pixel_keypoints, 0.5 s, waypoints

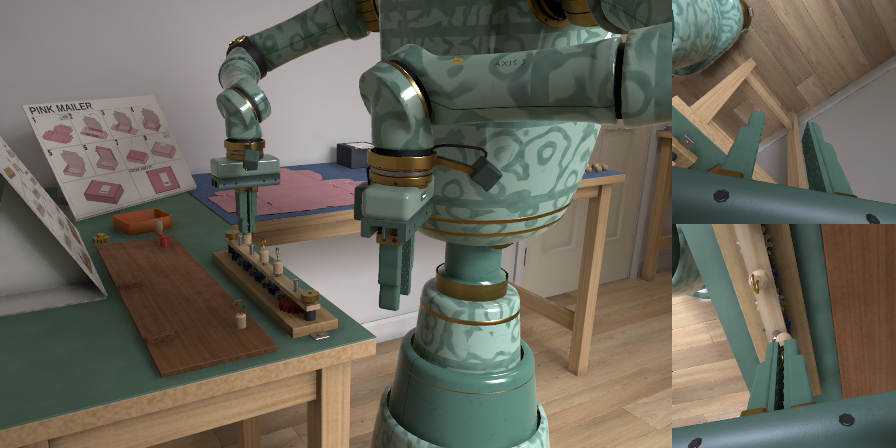R -158 2 1083, -2 96 28, -88 12 -46, 3. L 64 71 658, -2 96 28, -36 26 -89, 35. Base. Camera 403, 1 -96 -28

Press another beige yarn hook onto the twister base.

R413408507420506506410508509 L563435500
